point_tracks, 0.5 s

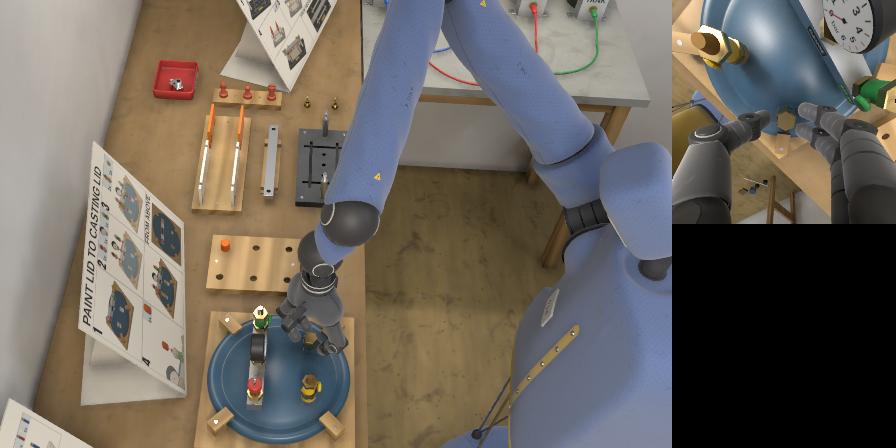R -45 214 1518, -8 63 77, -75 -55 38, 34, tips 0 -29 177, 15 28 178, -15 28 178. Base. Camera 1389, 7 -63 -77
0: (314.8, 301.1, 1.426)
1: (321.7, 345.4, 1.508)
2: (300.7, 328.2, 1.528)
3: (0.000, -0.029, 0.177)
4: (0.015, 0.028, 0.178)
5: (-0.015, 0.028, 0.178)
base: (0.000, 0.000, 0.000)

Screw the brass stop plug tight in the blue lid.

0: (314.2, 301.2, 1.426)
1: (319.8, 344.0, 1.510)
2: (302.1, 330.1, 1.526)
3: (0.000, -0.024, 0.177)
4: (0.015, 0.024, 0.178)
5: (-0.015, 0.023, 0.178)
